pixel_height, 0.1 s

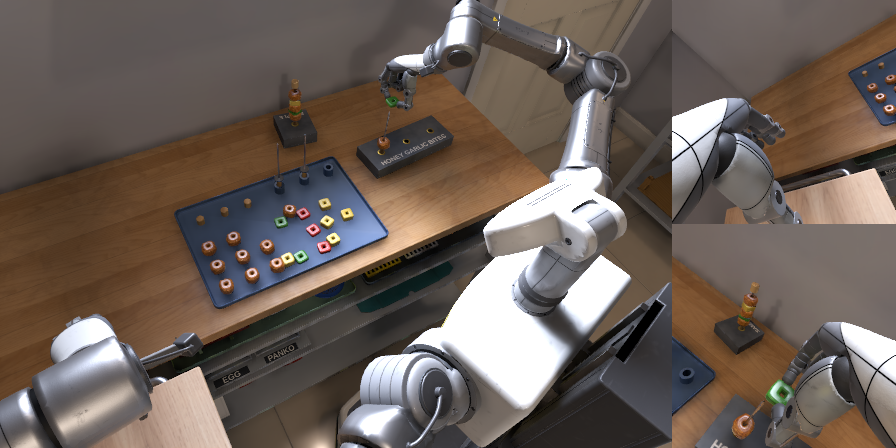R 189 772 942, -12 99 -10, -65 0 76, 13, tips 16 30 122, 18 71 124, 7 47 73, -11 45 65. L -239 643 223, 0 100 0, 69 0 -72, 104, tips 9 10 133, 25 -112 135, 6 -113 135, -11 -113 131. Camera 967, 5 80 59, 100 -6 0

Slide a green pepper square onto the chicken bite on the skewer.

R391104191501500501487t500503500i500497499m500500500r500500500 L119370324500500500500
